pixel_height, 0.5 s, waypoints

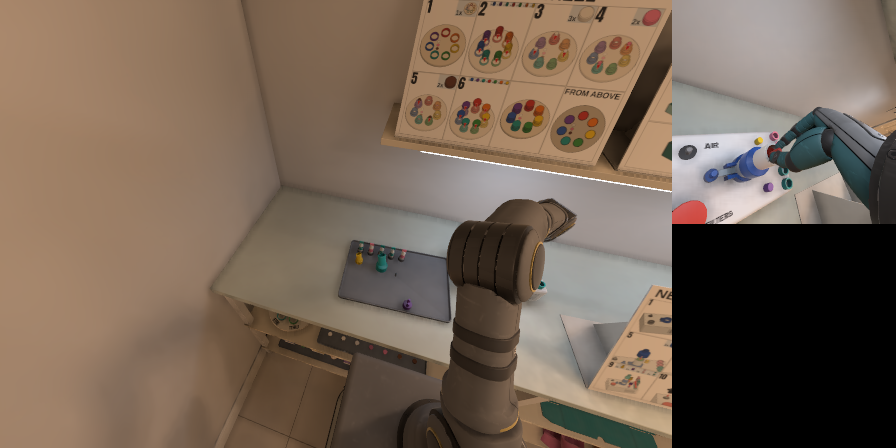R 512 549 413, 0 100 4, 84 -3 54, 0, tips 12 31 104, 13 49 106, 5 37 56. Base. Head 17 49. Camera 734, 0 75 66, 100 0 0

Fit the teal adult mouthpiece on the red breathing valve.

R523239199500500500507t500494500i500504500m500499503 B500500500
